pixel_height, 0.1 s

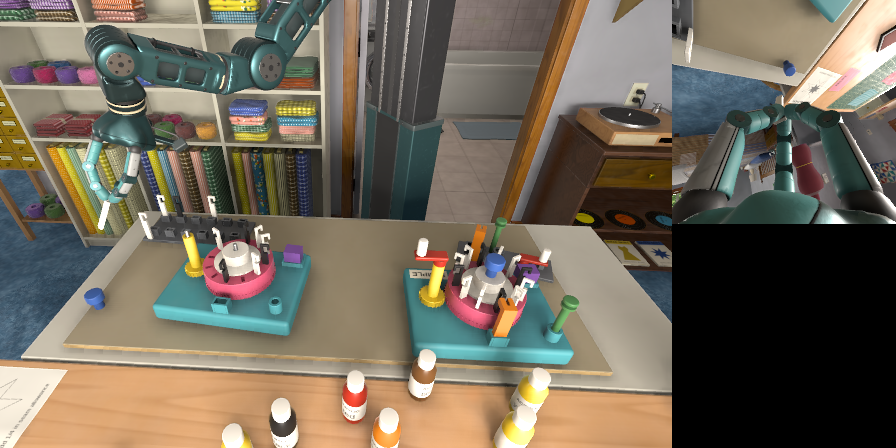R -409 353 569, -29 84 -45, -6 -49 -87, 1, tips 0 -8 152, 7 4 152, -9 5 152. Base. Camera 559, 0 59 80, 100 0 0

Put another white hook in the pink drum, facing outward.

R104196215481536493499t500507497i493497496m508495495 B500500500
